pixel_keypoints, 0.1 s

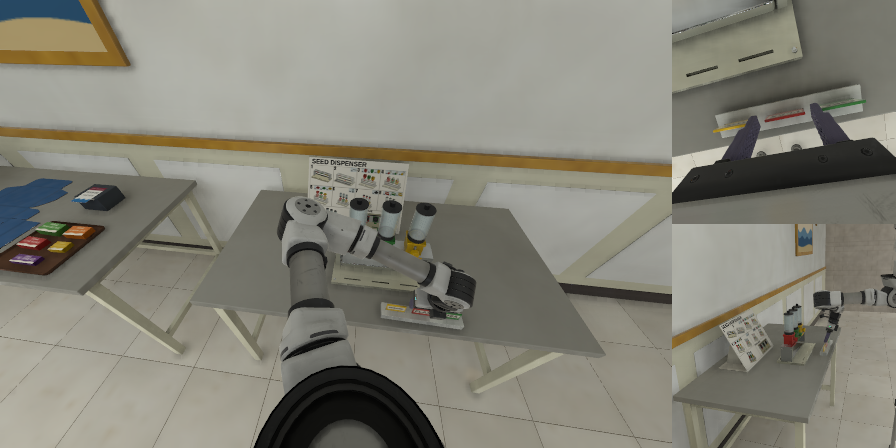R 272 250 678, 5 48 87, 99 10 -11, 71. Base. Head 7 44. Camera 721, 0 -72 -69

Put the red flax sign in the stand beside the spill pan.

R599616523571623520602629519 B500500500
